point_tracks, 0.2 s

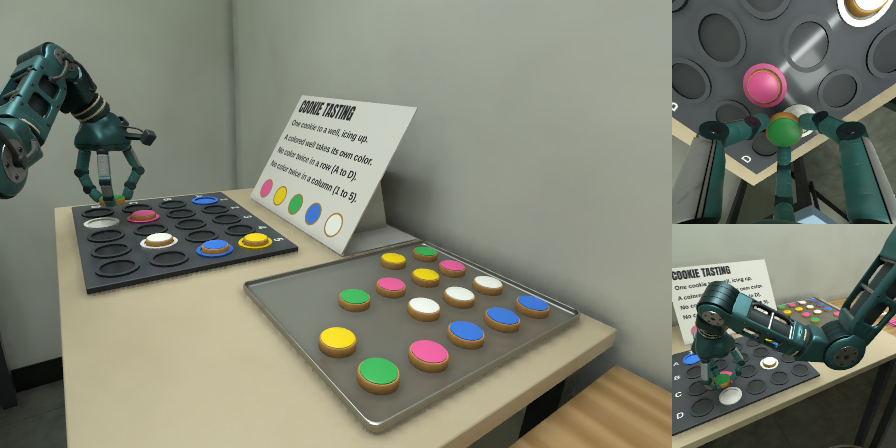R -444 -56 784, -5 94 33, -60 23 -76, 40, tips 0 -28 152, 24 14 152, -24 14 152. Base. Camera 296, 5 -94 -33
0: (102.0, 133.1, 0.745)
1: (125.8, 192.3, 0.807)
2: (94.5, 197.7, 0.762)
3: (0.000, -0.028, 0.152)
4: (0.024, 0.014, 0.152)
5: (-0.024, 0.014, 0.152)
base: (0.000, 0.000, 0.000)

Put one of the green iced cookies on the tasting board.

0: (91.4, 135.3, 0.772)
1: (111.0, 192.8, 0.830)
2: (88.5, 197.0, 0.794)
3: (0.000, -0.021, 0.150)
4: (0.015, 0.008, 0.148)
5: (-0.015, 0.008, 0.149)
